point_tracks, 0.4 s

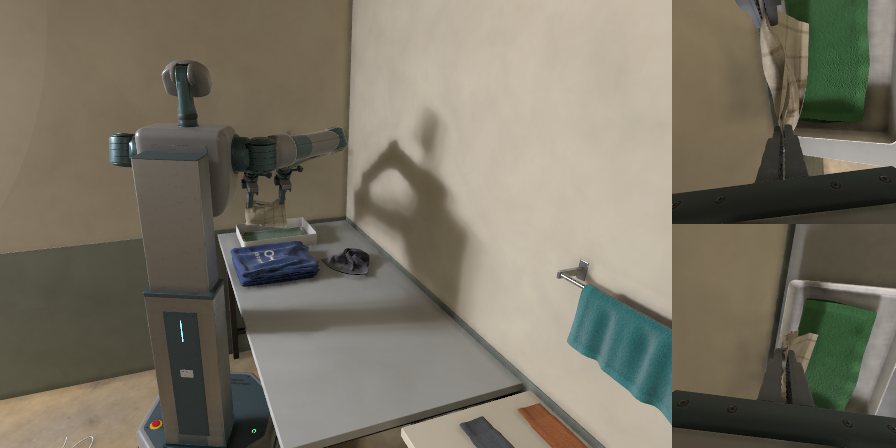R -285 -118 2274, -18 70 69, 33 70 -63, 7. L -436 -98 2217, -18 70 69, 33 71 -63, 4. Base. Camera 900, 2 -93 -36
0: (282.2, 182.4, 2.191)
1: (279.4, 198.4, 2.282)
2: (280.7, 201.9, 2.265)
10: (249.7, 185.5, 2.133)
11: (249.1, 205.1, 2.209)
12: (248.1, 201.9, 2.224)
base: (0.000, 0.000, 0.000)

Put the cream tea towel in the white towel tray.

0: (282.6, 192.7, 2.204)
1: (279.3, 206.5, 2.301)
2: (280.4, 210.0, 2.287)
10: (250.4, 196.0, 2.146)
11: (249.2, 213.2, 2.231)
12: (248.4, 210.2, 2.242)
